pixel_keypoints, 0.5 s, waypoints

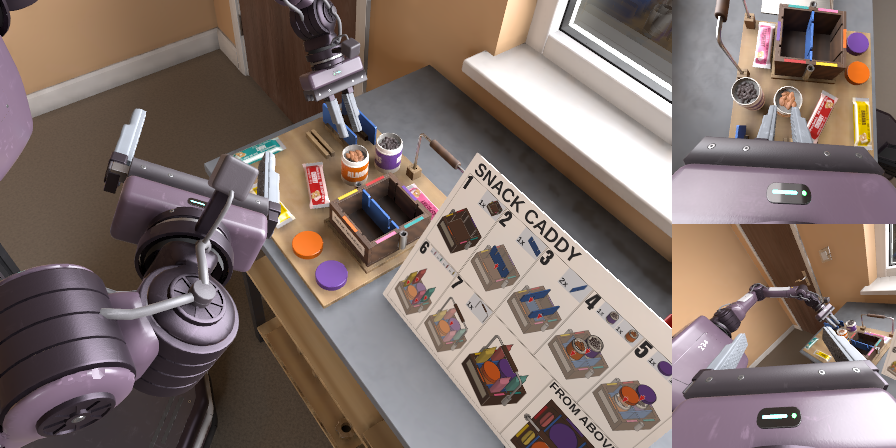R -120 -70 547, -7 -67 74, 90 27 33, 110. L 25 -180 1134, 31 88 34, -83 43 -34, 20. Base. Camera 894, 0 -62 -79

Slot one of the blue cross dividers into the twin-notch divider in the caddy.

R353519500295349500434417500 L474216566485311564502300563 B500500500
